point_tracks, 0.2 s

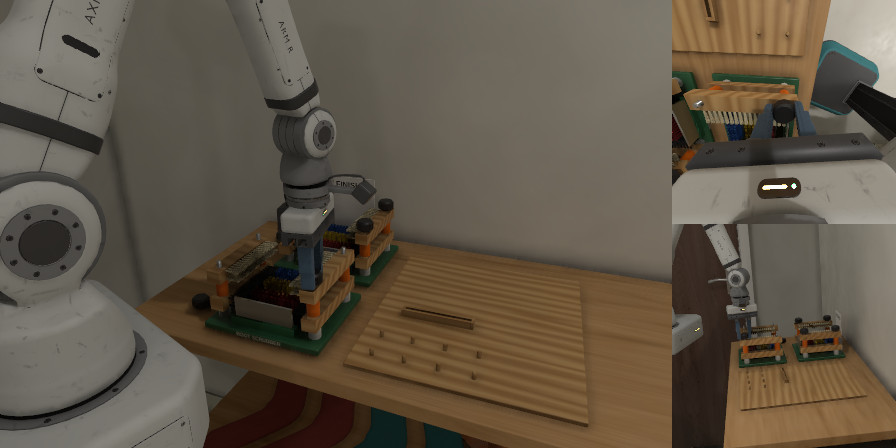R -37 80 769, 3 93 38, -27 37 -89, 30. Camera 491, -2 -93 -38
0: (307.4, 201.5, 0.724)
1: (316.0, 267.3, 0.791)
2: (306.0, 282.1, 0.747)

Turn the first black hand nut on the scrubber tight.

0: (306.9, 201.8, 0.723)
1: (315.3, 272.1, 0.776)
2: (305.8, 277.1, 0.762)
